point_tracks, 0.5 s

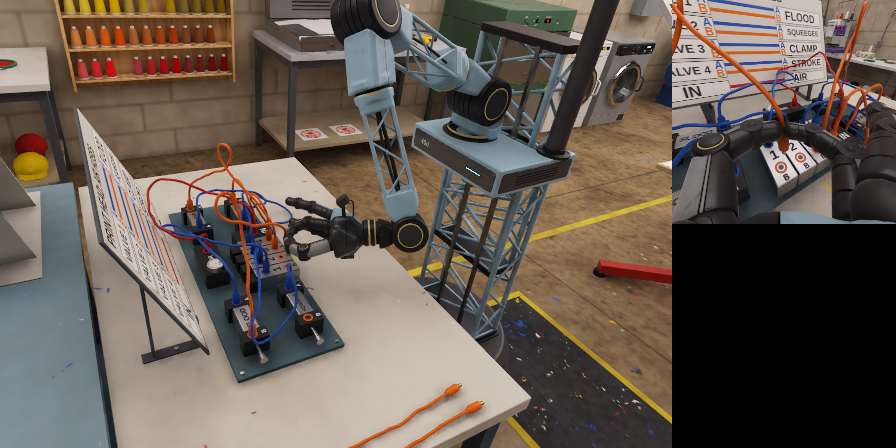R -114 30 1069, -100 5 8, 4 -54 84, 0, tips 0 -14 158, 30 110 168, 0 9 161, -30 111 168. Base. Camera 746, 8 -84 -54
0: (337.5, 233.5, 1.059)
1: (284.3, 238.7, 1.060)
2: (285.4, 233.7, 1.077)
3: (0.000, -0.014, 0.158)
4: (0.030, 0.110, 0.168)
5: (0.000, 0.009, 0.161)
6: (-0.030, 0.111, 0.168)
base: (0.000, 0.000, 0.000)

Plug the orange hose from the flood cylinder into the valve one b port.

0: (337.0, 239.6, 1.068)
1: (284.3, 244.7, 1.069)
2: (285.4, 239.7, 1.086)
3: (0.000, -0.008, 0.155)
4: (0.030, 0.098, 0.175)
5: (0.000, -0.001, 0.155)
6: (-0.030, 0.097, 0.175)
